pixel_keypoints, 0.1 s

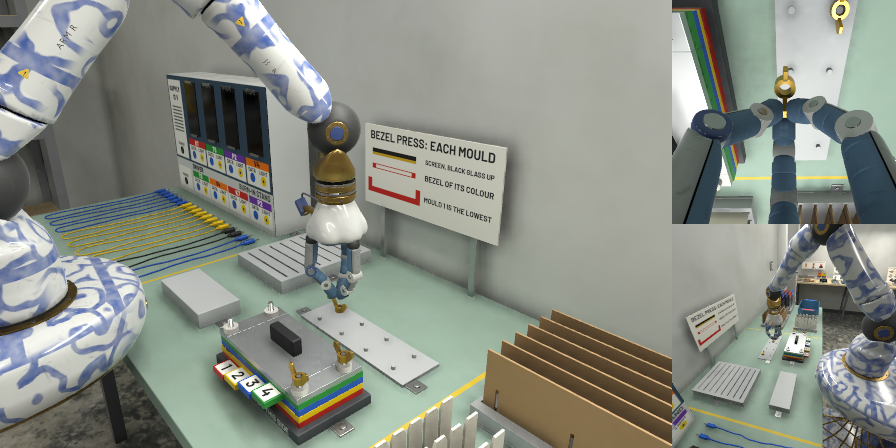R 4 102 802, 3 93 36, 99 -8 12, 0, tips 0 -8 146, 8 5 146, -5 3 145. Base. Camera 473, -2 -94 -35

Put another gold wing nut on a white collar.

R468486468465598469479596469t500507496i491494494m506497496 B500500500
